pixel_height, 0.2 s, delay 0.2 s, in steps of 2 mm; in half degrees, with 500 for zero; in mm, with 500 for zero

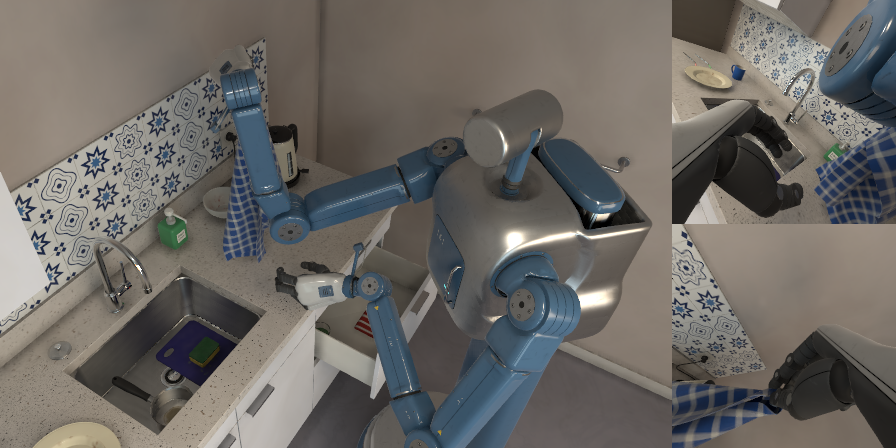R -207 801 1381, 31 67 67, -68 -34 65, 0, tips 23 53 178, 35 70 178, 8 67 176, -15 61 80, -31 59 72. L -68 1273 1152, -48 43 76, 85 3 53, 55, tips 21 -28 176, 33 -105 178, 9 -104 178, -14 -57 94, -31 -55 85. Camera 2432, 3 68 73, 100 -5 0

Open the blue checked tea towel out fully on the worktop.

R242063856508495494500t506557469i491475487m498477485r500500500l501500500 L296261576517496508499t500500500i500500500m500500500r499500500l500500500
